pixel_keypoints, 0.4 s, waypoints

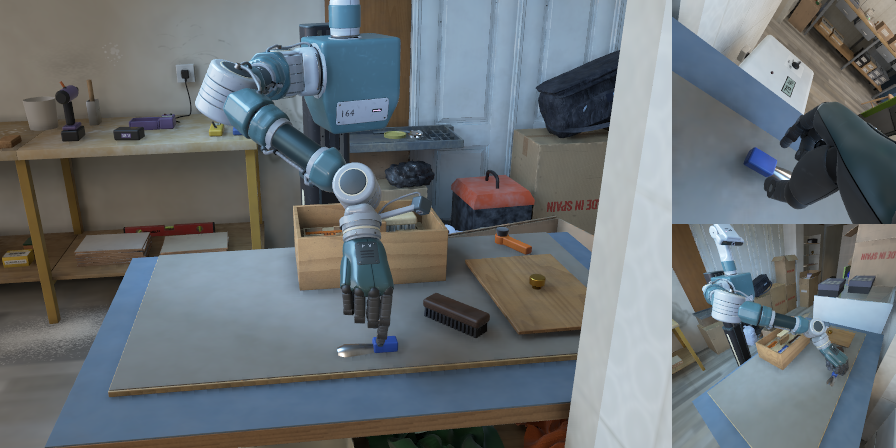R 64 162 975, 3 95 32, 9 31 -94, 24, tips 15 20 124, 15 74 126, 6 43 74, -10 40 66, -21 39 60. Base. Camera 557, -2 -93 -36

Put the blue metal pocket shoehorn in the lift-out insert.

R541563508539662502542677512t500507500i500492500m500500500r500500500l500500500
